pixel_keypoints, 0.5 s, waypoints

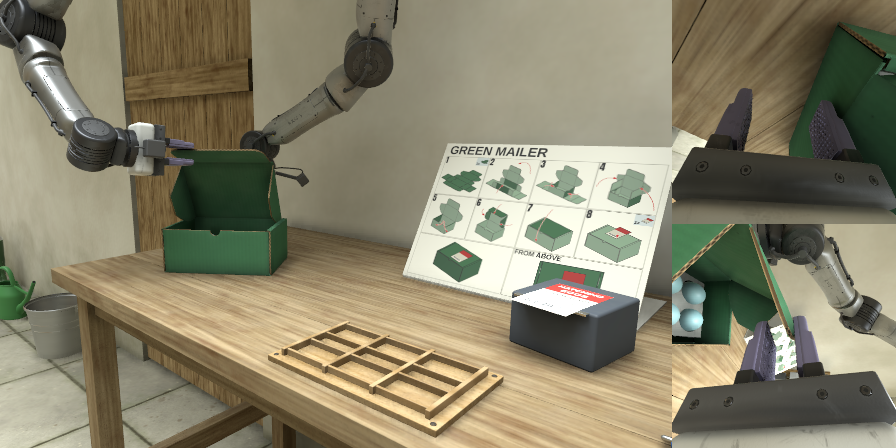R -304 -140 1011, 76 1 65, 3 -100 -3, 22. L -179 -13 1214, 0 98 18, -10 18 -98, 60. Base. Camera 291, 0 -98 -18

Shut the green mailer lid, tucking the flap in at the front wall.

R317293506357366501361356513 L424416500421495497429486503 B500500500
